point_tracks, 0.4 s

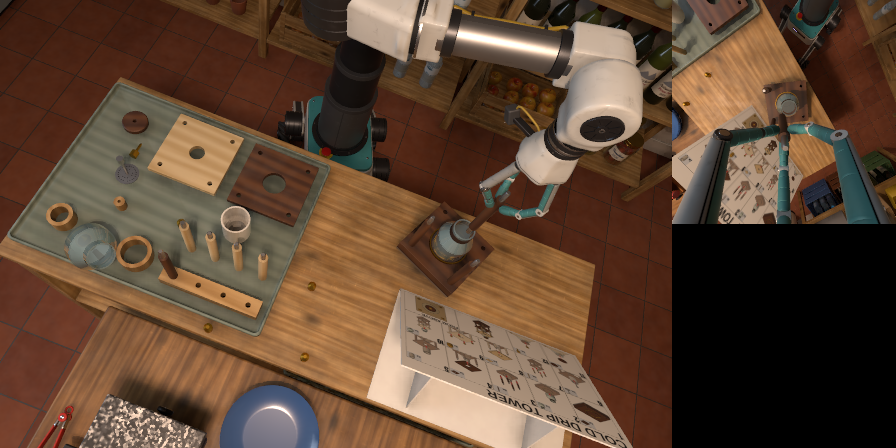R 285 -38 855, -12 36 93, 98 -7 16, 14, tips 0 -13 199, 12 6 200, -12 6 200. Base. Camera 1037, 15 -38 -91
0: (531.9, 169.7, 0.744)
1: (488.8, 201.8, 0.853)
2: (506.8, 200.5, 0.858)
3: (0.000, -0.013, 0.199)
4: (0.012, 0.006, 0.200)
5: (-0.012, 0.006, 0.200)
base: (0.000, 0.000, 0.000)

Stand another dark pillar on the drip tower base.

0: (566.2, 179.5, 0.809)
1: (525.9, 207.5, 0.919)
2: (535.8, 207.3, 0.922)
3: (0.000, -0.010, 0.198)
4: (0.007, 0.004, 0.199)
5: (-0.006, 0.004, 0.198)
